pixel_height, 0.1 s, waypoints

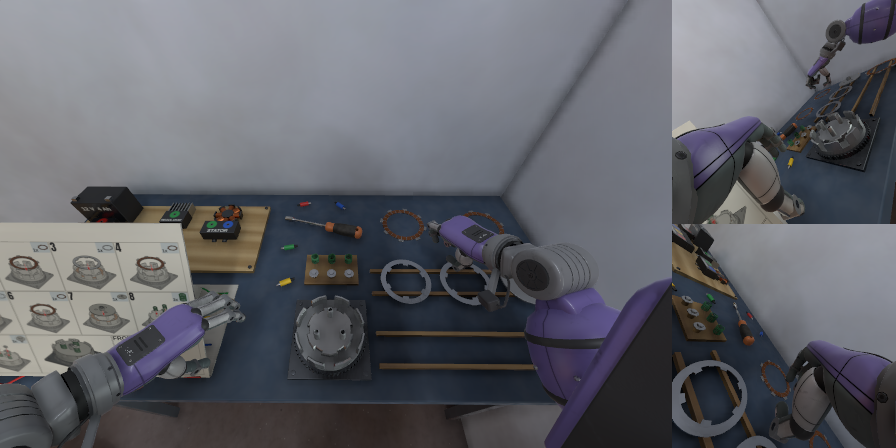R 232 441 327, 3 94 35, -47 -29 83, 19, tips 16 23 106, 17 70 107, 6 44 74, -10 40 66. L -188 422 135, 23 92 32, -54 39 -74, 70, tips 15 -4 125, 21 -89 125, 4 -89 125, -12 -90 122. Base. Camera 539, 0 74 68, 100 0 0

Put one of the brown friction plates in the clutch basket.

R463230076487548509500t500500500i500501500m500500500 L219337116500499499501t500499500i500500500m500499500r500500500 B500500500
